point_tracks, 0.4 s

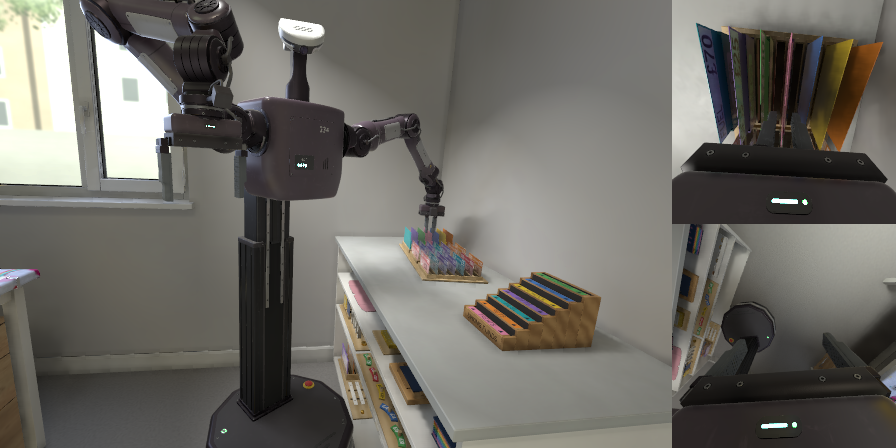R -220 -54 558, -5 98 19, -73 10 -68, 110. L 446 30 1569, -5 98 19, 100 5 -2, 21. Base. Camera 1198, 4 -98 -19
0: (203.0, 117.4, 0.535)
1: (240.6, 190.0, 0.602)
2: (163.7, 192.7, 0.514)
10: (431.2, 204.4, 1.546)
11: (432.8, 229.6, 1.569)
12: (424.3, 229.2, 1.569)
base: (0.000, 0.000, 0.000)

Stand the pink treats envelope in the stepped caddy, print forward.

0: (203.1, 117.3, 0.535)
1: (240.7, 189.9, 0.602)
2: (163.9, 192.6, 0.514)
10: (430.9, 206.7, 1.548)
11: (432.6, 231.8, 1.571)
12: (424.1, 231.3, 1.571)
